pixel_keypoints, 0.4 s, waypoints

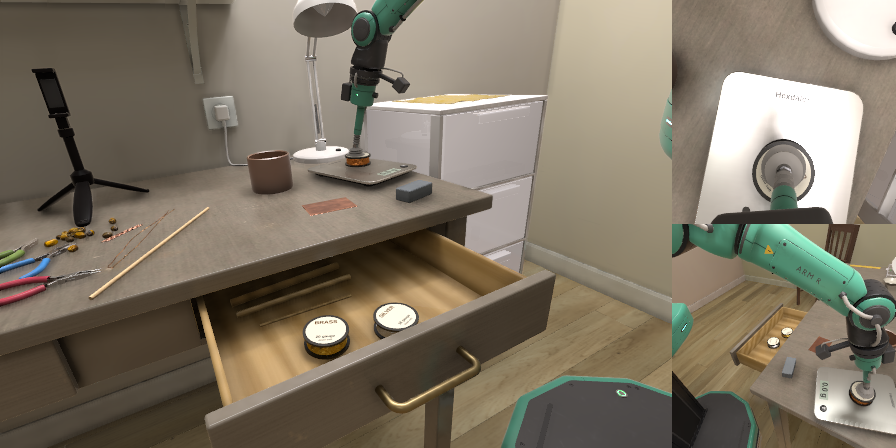R 43 -158 860, -11 85 52, 53 -39 75, 0. Camera 332, -7 -92 -38

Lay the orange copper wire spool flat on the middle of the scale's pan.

R524325500514403501518399501
